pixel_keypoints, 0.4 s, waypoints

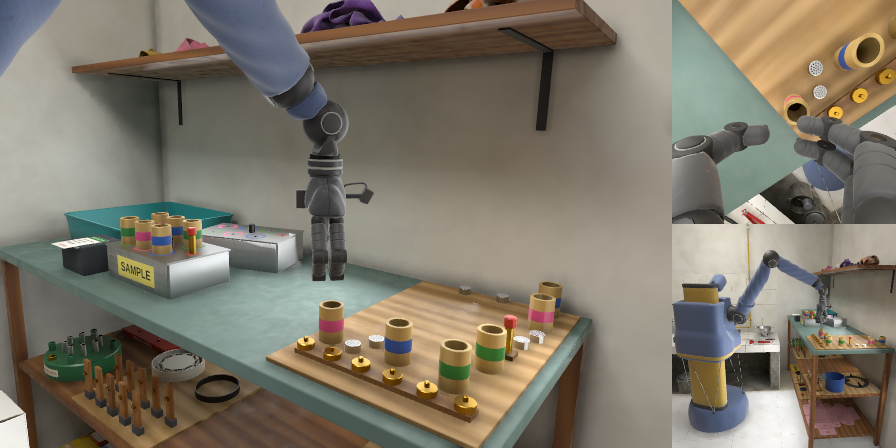R -21 91 849, -1 98 20, 14 20 -97, 30, tips 0 -28 158, 15 24 160, -15 24 160. Base. Camera 372, 2 -98 -19

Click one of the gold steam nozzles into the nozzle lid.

R528525327527633333524650329t500503501i500500501m500501501 B500500500
